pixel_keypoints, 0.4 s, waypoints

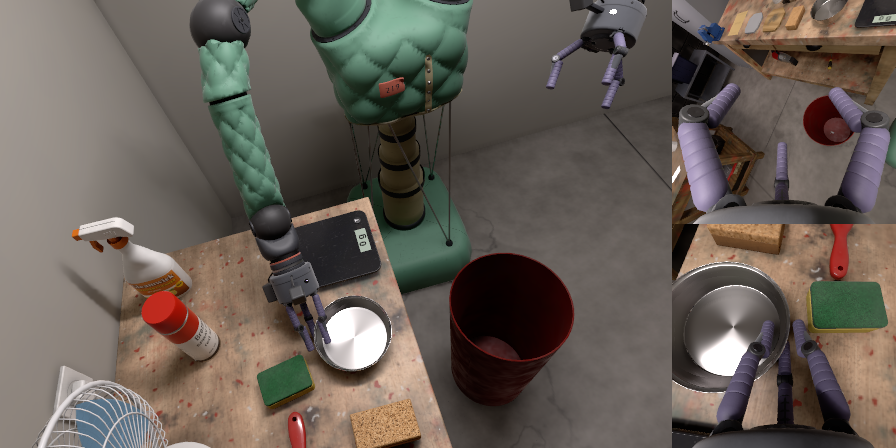R -36 223 861, 36 93 7, -72 32 -62, 26. L 415 -216 741, -34 94 5, -79 -32 52, 102. Camera 1728, -17 -56 -81

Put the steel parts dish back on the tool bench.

R449556469487630482456658457 L774202500709297500788315500
